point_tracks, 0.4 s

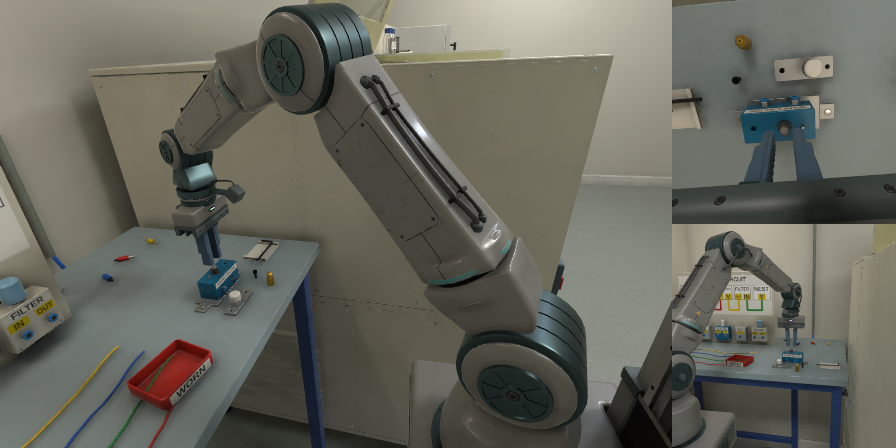R -254 65 726, 4 90 44, -25 44 -86, 18. Base. Camera 453, -5 -90 -44
0: (198.2, 200.5, 0.673)
1: (215.8, 250.0, 0.743)
2: (205.5, 259.6, 0.710)
base: (0.000, 0.000, 0.000)

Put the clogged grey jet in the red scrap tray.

0: (200.2, 212.3, 0.683)
1: (217.4, 260.2, 0.752)
2: (207.3, 270.1, 0.720)
